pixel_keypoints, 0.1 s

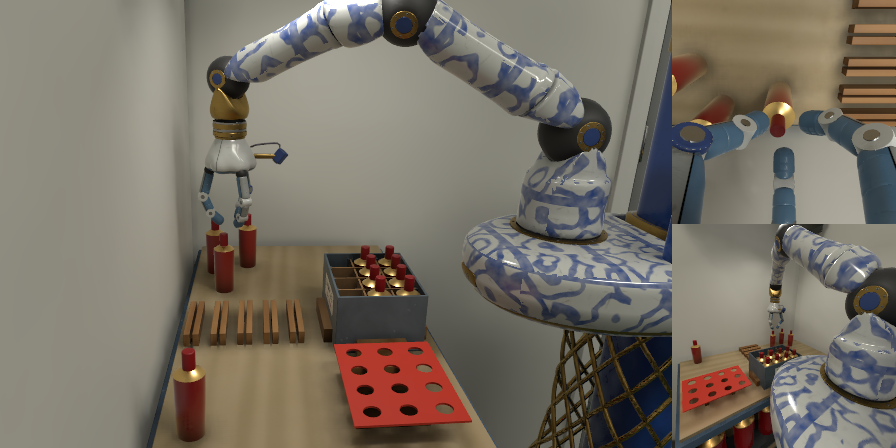R -193 -13 1067, -3 95 30, -38 27 -88, 28, tips 0 -22 146, 19 11 146, -19 11 147. Base. Camera 485, 4 -95 -31

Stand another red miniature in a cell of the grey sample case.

R386395504395484503381494503t500501499i500500500m500500500
